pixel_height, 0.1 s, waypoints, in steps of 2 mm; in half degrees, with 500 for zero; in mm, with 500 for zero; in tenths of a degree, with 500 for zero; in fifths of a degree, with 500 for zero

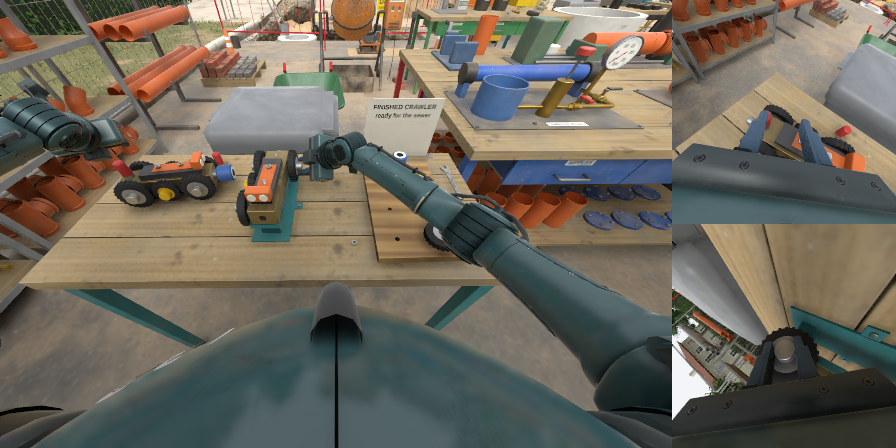R -99 393 556, -62 59 52, 1 67 -74, 27. L -545 287 496, -41 57 71, 87 1 49, 44. Base. Head 0 50. Camera 1296, 0 76 65, 100 0 0

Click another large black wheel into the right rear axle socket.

R289164452501497504473 L110144503500500499500 B500499499
